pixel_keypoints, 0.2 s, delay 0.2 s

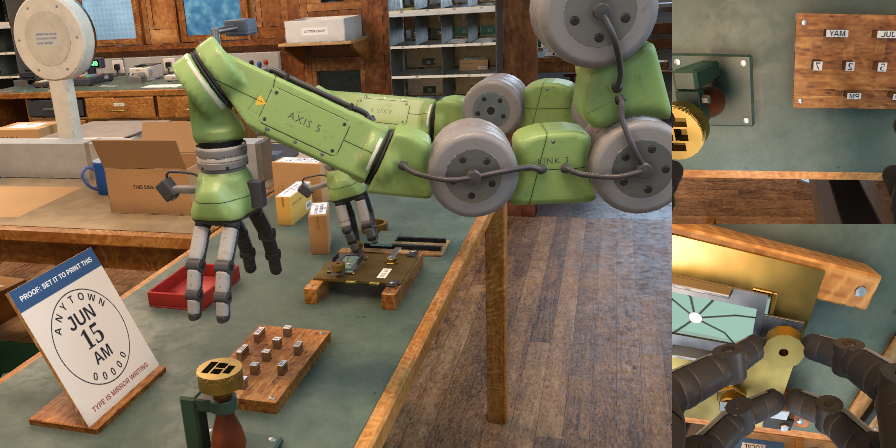R 53 29 1447, 29 92 27, 8 -31 95, 19, tips 19 -17 147, 18 18 146, -18 8 143, -18 -8 143. L -121 76 947, 7 95 30, 33 -31 89, 126, tips 18 74 147, 18 -74 147, -18 -74 147, -18 74 147. Base. Camera 535, -7 -95 -30

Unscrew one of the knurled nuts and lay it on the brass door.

R509432504519530495532520493t500499500i500502500m500502500r500498500 L390450500426559500373626500 B500500500
